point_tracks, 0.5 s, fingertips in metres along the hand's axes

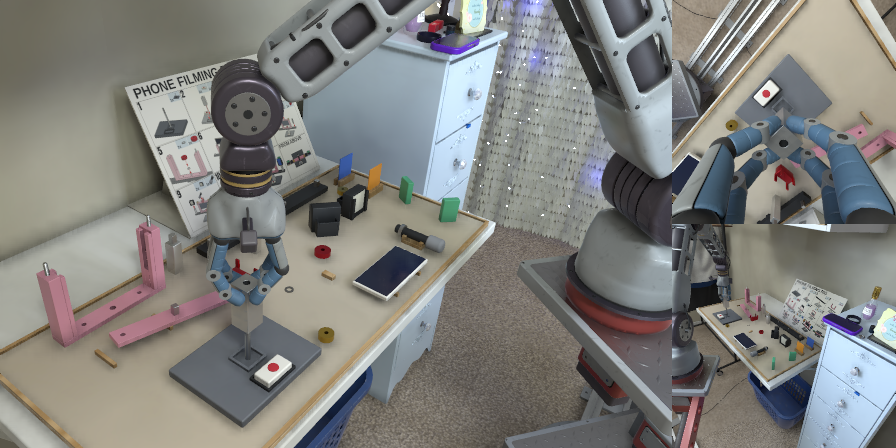R -117 82 727, -8 85 52, -98 3 -21, 4, tips 19 -10 145, 18 10 145, -18 8 145, -18 -9 145. Base. Camera 1429, 7 -85 -52
0: (245.3, 206.3, 0.664)
1: (254.6, 285.2, 0.729)
2: (236.2, 286.2, 0.724)
3 thumb: (0.019, -0.010, 0.145)
4 index: (0.018, 0.010, 0.145)
5 middle: (-0.018, 0.008, 0.145)
6 ring: (-0.018, -0.009, 0.145)
base: (0.000, 0.000, 0.000)

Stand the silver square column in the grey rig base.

0: (245.3, 223.7, 0.676)
1: (252.9, 300.0, 0.740)
2: (237.7, 300.9, 0.736)
3 thumb: (0.016, 0.013, 0.131)
4 index: (0.022, -0.025, 0.122)
5 middle: (-0.014, -0.025, 0.123)
6 ring: (-0.014, 0.022, 0.126)
